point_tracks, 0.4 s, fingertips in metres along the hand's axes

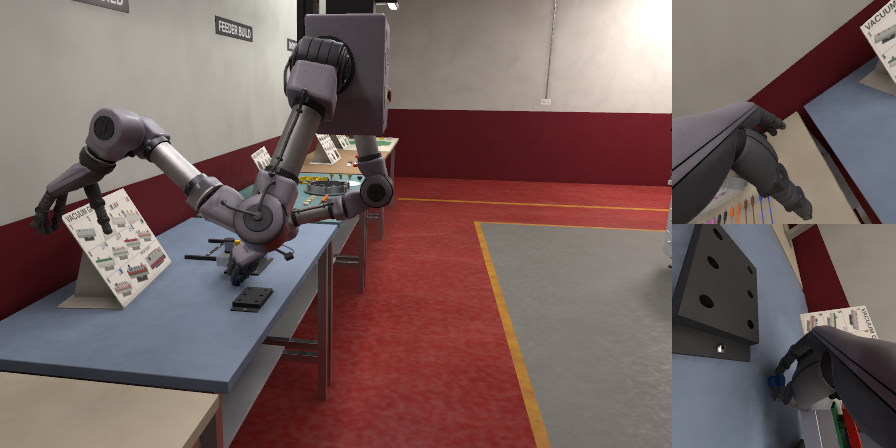R -307 174 1750, -41 77 49, -74 4 -68, 5, tips 15 32 124, 22 61 126, 5 44 74, -11 40 66, -27 38 59. L -508 7 1109, -1 97 24, 99 4 -12, 96, tips 15 12 123, 26 -105 124, 5 -106 125, -16 -106 122, -40 -102 103. Base. Camera 615, 1 -97 -24
0: (249.6, 250.1, 1.691)
1: (240.1, 278.2, 1.759)
2: (233.2, 279.0, 1.742)
3 thumb: (0.015, 0.032, 0.124)
4 index: (0.022, 0.061, 0.126)
5 middle: (0.005, 0.044, 0.074)
6 ring: (-0.011, 0.040, 0.066)
7 little: (-0.027, 0.038, 0.059)
10: (71.6, 166.1, 1.080)
11: (105.6, 227.7, 1.102)
12: (50.6, 225.3, 1.115)
13 thumb: (0.015, 0.012, 0.123)
14 index: (0.026, -0.105, 0.124)
15 middle: (0.005, -0.106, 0.125)
16 ring: (-0.016, -0.106, 0.122)
17 little: (-0.040, -0.102, 0.103)
base: (0.000, 0.000, 0.000)

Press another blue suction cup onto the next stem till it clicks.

0: (249.7, 250.1, 1.691)
1: (239.4, 278.3, 1.757)
2: (234.0, 279.0, 1.743)
3 thumb: (0.016, 0.047, 0.120)
4 index: (0.021, 0.048, 0.120)
5 middle: (0.005, 0.044, 0.069)
6 ring: (-0.011, 0.040, 0.061)
7 little: (-0.027, 0.038, 0.056)
